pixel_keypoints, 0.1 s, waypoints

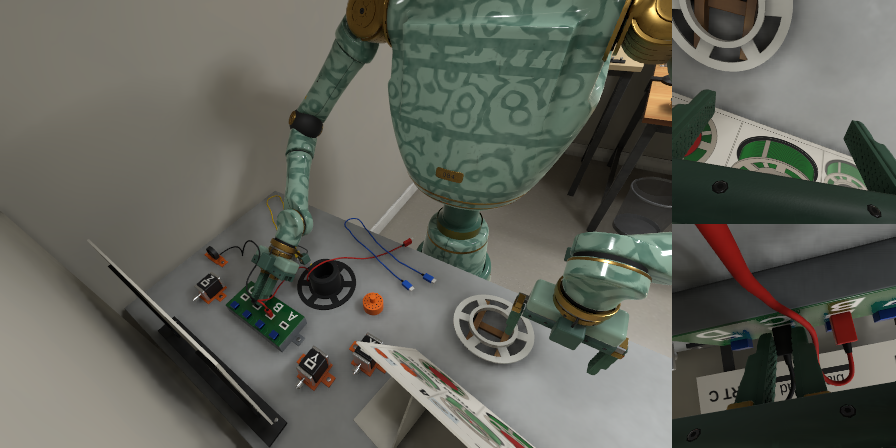R -194 185 790, -43 90 -4, 78 35 -52, 15. L 353 200 522, 13 72 68, 79 34 -51, 110. Base. Camera 697, -13 -72 -68

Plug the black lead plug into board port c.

R442543501420606495425611505 L740621498760712499670650499 B500500500
